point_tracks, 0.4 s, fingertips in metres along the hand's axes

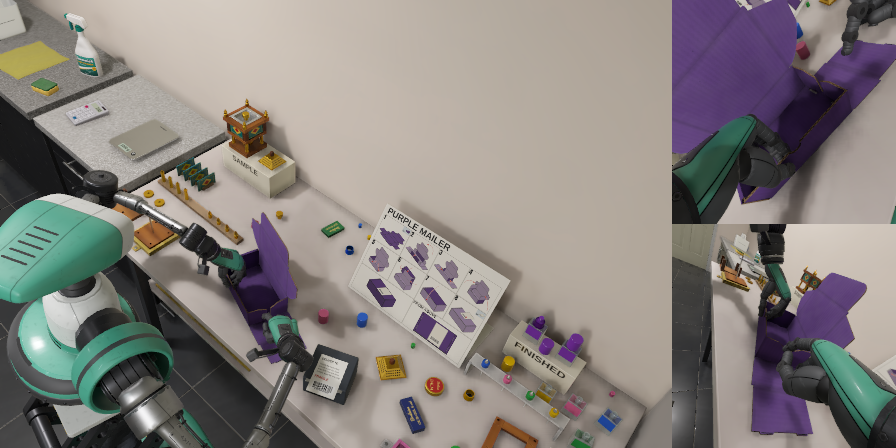R -179 316 1580, -27 46 84, -16 -89 44, 0, tips 33 78 94, 29 110 121, 5 40 64, -10 38 58, -22 37 54. L -315 179 1722, -13 72 68, -96 7 -26, 2, tips 15 -37 125, 21 -54 126, 4 -55 125, -13 -53 122, -28 -56 109. Base. Camera 2267, 5 -70 -71
0: (278.7, 323.6, 1.479)
1: (270.8, 340.7, 1.576)
2: (270.1, 333.7, 1.585)
3 thumb: (0.033, 0.078, 0.094)
4 index: (0.029, 0.110, 0.121)
5 middle: (0.005, 0.040, 0.064)
6 ring: (-0.010, 0.038, 0.058)
7 little: (-0.022, 0.037, 0.054)
10: (231.0, 255.4, 1.640)
11: (226.9, 282.9, 1.719)
12: (234.4, 282.1, 1.725)
13 thumb: (0.015, -0.037, 0.125)
14 index: (0.021, -0.054, 0.126)
15 middle: (0.004, -0.055, 0.125)
16 ring: (-0.013, -0.053, 0.122)
17 little: (-0.028, -0.056, 0.109)
base: (0.000, 0.000, 0.000)

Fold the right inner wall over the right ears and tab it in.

0: (278.7, 323.5, 1.479)
1: (270.8, 340.7, 1.576)
2: (270.0, 333.7, 1.585)
3 thumb: (0.033, 0.078, 0.095)
7 little: (-0.022, 0.038, 0.054)
10: (230.8, 256.4, 1.642)
11: (227.1, 283.8, 1.721)
12: (233.8, 283.1, 1.726)
13 thumb: (0.019, -0.067, 0.111)
14 index: (0.019, -0.035, 0.118)
15 middle: (0.004, -0.048, 0.121)
16 ring: (-0.013, -0.047, 0.122)
17 little: (-0.027, -0.049, 0.109)
